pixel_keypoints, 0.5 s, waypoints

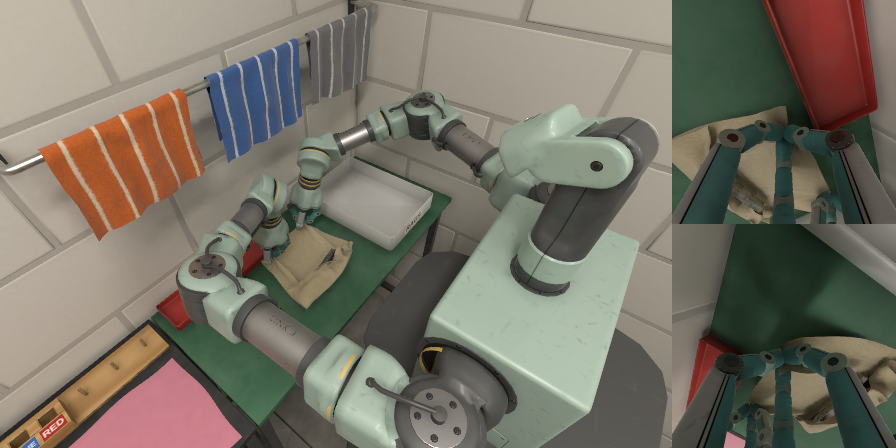R -101 -1 1047, -20 71 67, 78 53 -32, 0, tips 0 -7 142, 8 2 143, -8 4 142. L -174 83 970, -10 63 77, -83 -48 28, 1, tips 0 8 143, 8 -4 143, -7 -5 143. Base. Camera 1625, -3 -70 -72

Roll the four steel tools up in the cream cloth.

R479440453466484461478497452t500522485i469486472m529484474 L440495449434533458448545449t500478484i470516474m529517473 B500500500
